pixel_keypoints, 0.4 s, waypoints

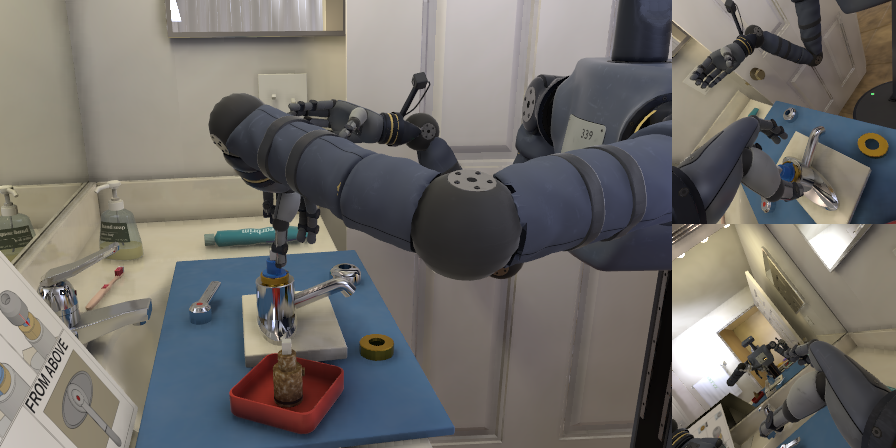R -31 -181 1094, -60 30 -74, -77 -46 44, 96, tips 15 -12 123, 21 106 124, 4 106 125, -13 107 122, -28 104 102. L -59 30 877, 0 93 38, -36 35 -86, 71, tips 15 -4 125, 24 -90 126, 7 -90 125, -10 -40 66, -22 -39 60. Base. Camera 453, -1 -95 -31

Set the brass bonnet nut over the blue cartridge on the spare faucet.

R520330500 L510448461509594475501537481t500501500i500500500m500499500r500500500l500500500 B500500500
